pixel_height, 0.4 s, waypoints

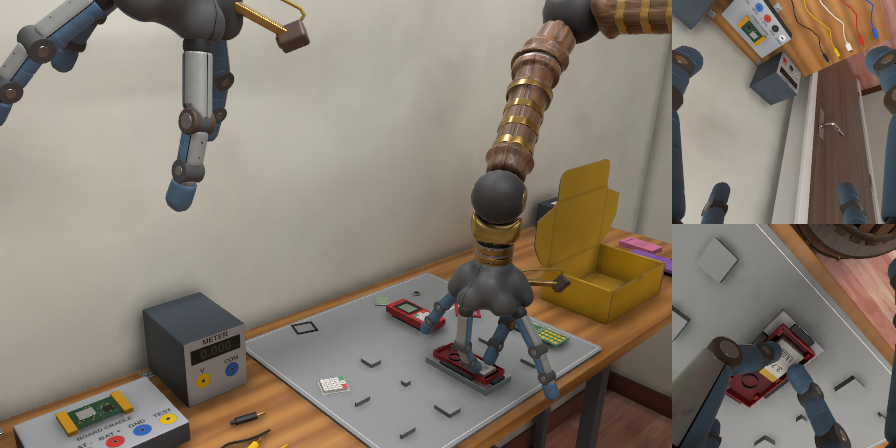R 249 559 901, 0 100 0, -77 0 -64, 15, tips 0 -17 179, 127 0 171, 0 18 179, -127 0 172. L -200 104 574, -48 87 14, 64 45 -62, 195, tips 0 110 179, 110 0 179, 0 -110 179, -110 0 179. Camera 606, 0 34 94, 100 -1 0

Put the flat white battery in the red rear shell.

R482359045500500500485t500504498i500500500m500494497 L117117502500500499500
